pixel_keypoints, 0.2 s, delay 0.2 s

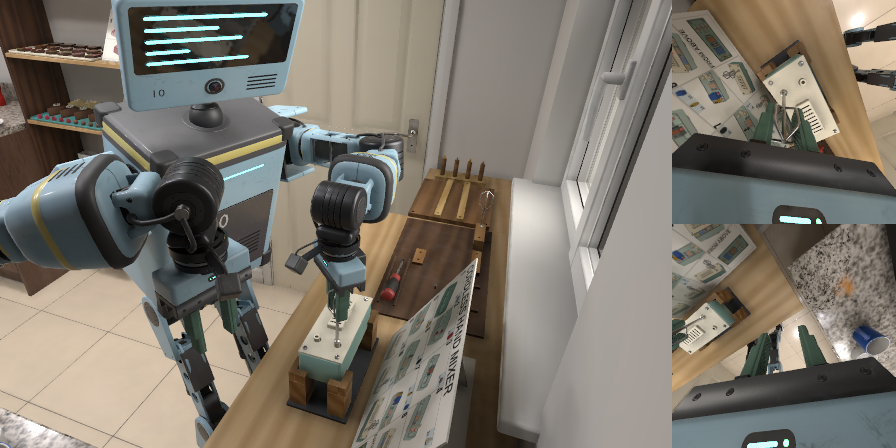R -165 148 612, 0 86 50, -66 38 -65, 39. L 3 151 805, -1 86 51, -42 -46 78, 24. Base. Camera 760, 2 -87 -50

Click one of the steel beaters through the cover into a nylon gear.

R366552500396644500360678500 L502543502494612507507641496 B500500500
